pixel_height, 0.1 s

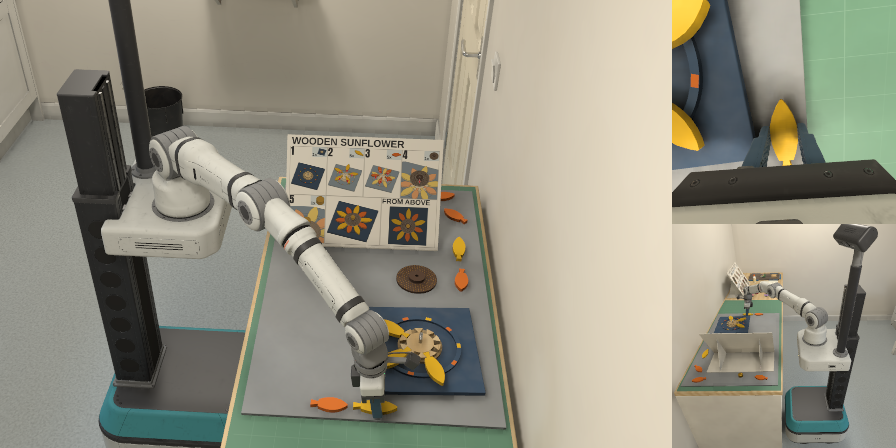R 107 1317 1076, 14 99 0, -6 1 -100, 34. Base. Camera 1339, 1 61 79, 100 -1 0

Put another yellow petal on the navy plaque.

R377402027500500500492 B500500500
